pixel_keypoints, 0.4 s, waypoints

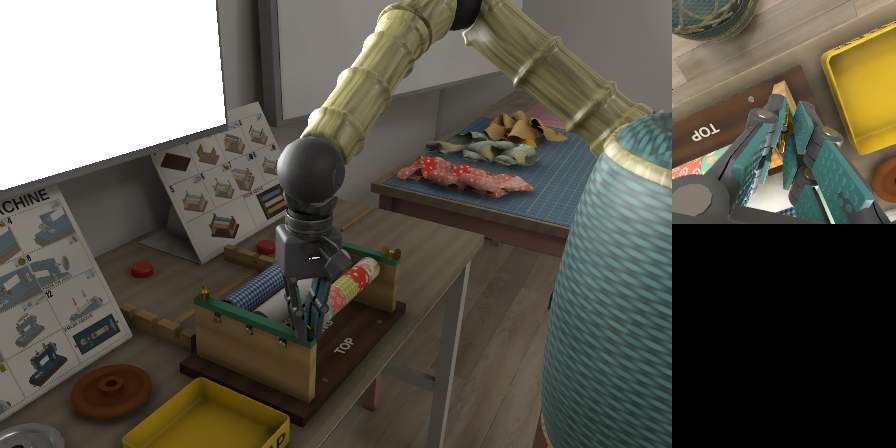R -44 141 890, -5 91 41, -94 9 -32, 10. Base. Camera 1394, 4 -91 -41

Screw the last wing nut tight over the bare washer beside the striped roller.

R471534499477649487462641512
